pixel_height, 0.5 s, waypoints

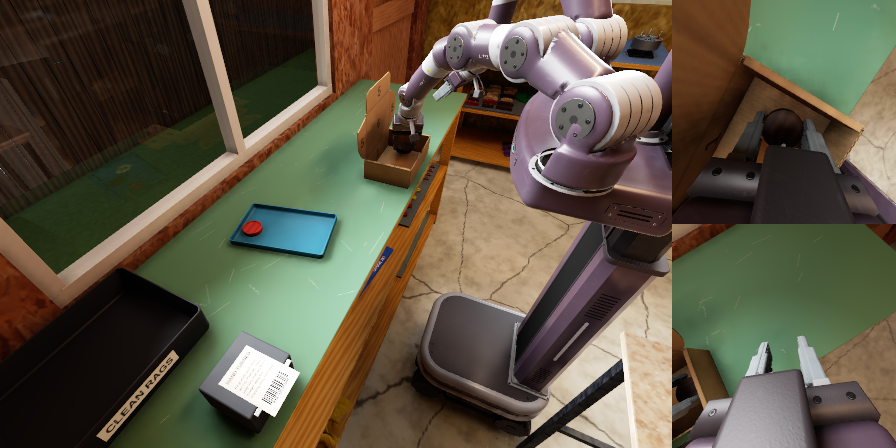R 370 505 1225, -41 77 49, 76 0 65, 39. L 215 604 1040, 4 94 33, 99 0 -11, 53. Base. Camera 648, -3 68 73, 100 4 0

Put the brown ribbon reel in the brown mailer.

R441093142 L403150023500500500490 B500500500
